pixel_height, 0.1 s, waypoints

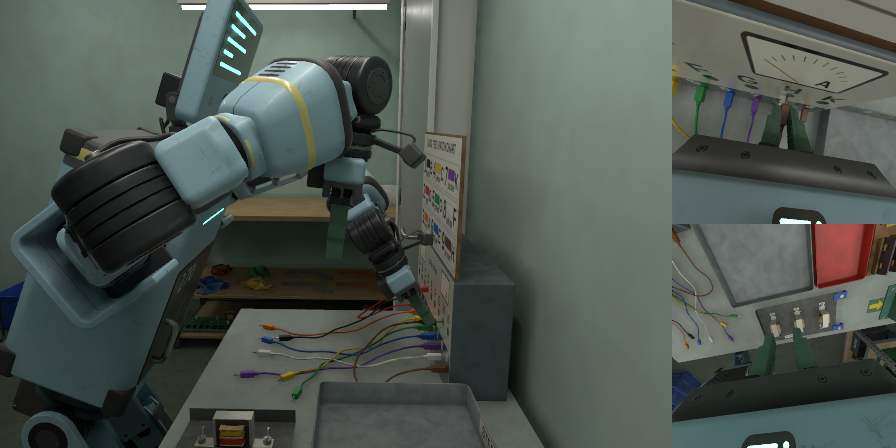R -1 159 644, -12 99 1, -1 0 -100, 25. L 183 376 945, 56 83 -3, -3 -2 -100, 11. Base. Camera 508, 0 19 98, 100 0 0

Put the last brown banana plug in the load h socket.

R334246350500500499500 L431316133500499501489 B500500500
